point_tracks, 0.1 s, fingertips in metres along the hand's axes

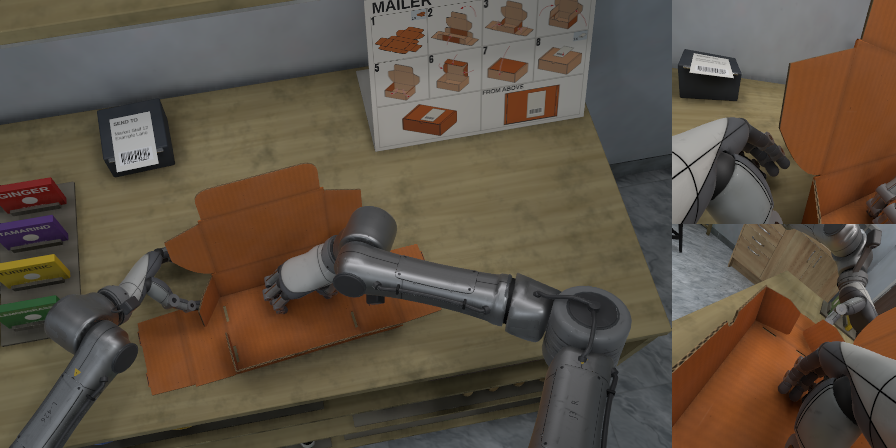R -54 134 1342, 0 39 92, -98 18 -8, 66, tips 12 10 134, 25 91 135, 6 92 135, -11 94 131. L -240 101 1326, 76 24 60, 12 86 -49, 67, tips 12 -10 133, 25 -93 135, 7 -94 135, -11 -94 132. Base. Camera 1298, 0 -41 -91
0: (302.0, 276.6, 1.231)
1: (328.3, 294.5, 1.345)
2: (280.4, 303.5, 1.338)
3 thumb: (0.012, 0.010, 0.134)
4 index: (0.025, 0.091, 0.135)
5 middle: (0.006, 0.092, 0.135)
6 ring: (-0.011, 0.094, 0.131)
10: (133.4, 267.3, 1.254)
11: (197.9, 304.2, 1.304)
12: (196.4, 259.0, 1.347)
13 thumb: (0.012, -0.010, 0.133)
14 index: (0.025, -0.093, 0.135)
15 middle: (0.007, -0.094, 0.135)
16 ring: (-0.011, -0.094, 0.132)
base: (0.000, 0.000, 0.000)

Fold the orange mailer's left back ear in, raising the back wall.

0: (303.4, 278.8, 1.241)
1: (330.0, 296.4, 1.354)
2: (281.5, 305.7, 1.347)
4 index: (0.024, 0.092, 0.135)
5 middle: (0.006, 0.093, 0.136)
10: (141.1, 271.6, 1.262)
11: (209.1, 305.4, 1.301)
12: (207.4, 259.2, 1.346)
13 thumb: (0.012, -0.007, 0.133)
14 index: (0.025, -0.094, 0.135)
15 middle: (0.007, -0.093, 0.136)
